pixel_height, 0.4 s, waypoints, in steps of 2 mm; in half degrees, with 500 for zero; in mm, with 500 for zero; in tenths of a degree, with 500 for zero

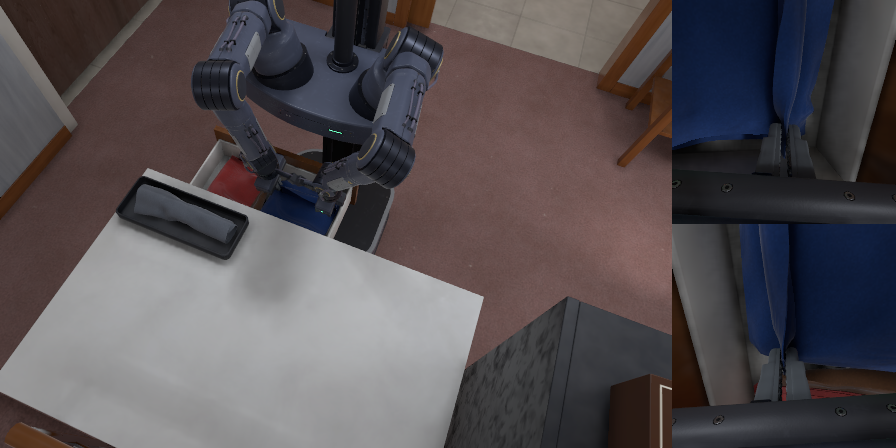R -122 1241 792, 14 97 20, -36 24 -90, 4. L 39 1240 728, 4 97 24, 36 -24 90, 6. Base. Camera 1940, 4 88 47, 100 -5 0

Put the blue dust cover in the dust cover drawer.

R277184349500500500502 L329203349500500500501 B500500500
